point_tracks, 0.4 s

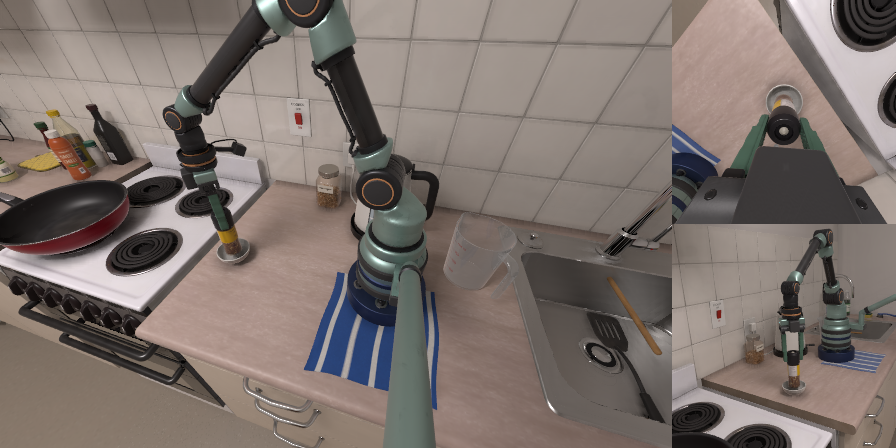R -273 -14 608, 1 77 64, -49 -56 67, 44. Camera 516, 0 -76 -64
0: (203.4, 171.9, 0.531)
1: (223.0, 224.5, 0.586)
2: (218.1, 209.9, 0.629)

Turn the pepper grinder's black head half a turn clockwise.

0: (205.5, 179.5, 0.541)
1: (225.1, 232.2, 0.592)
2: (219.1, 214.1, 0.645)
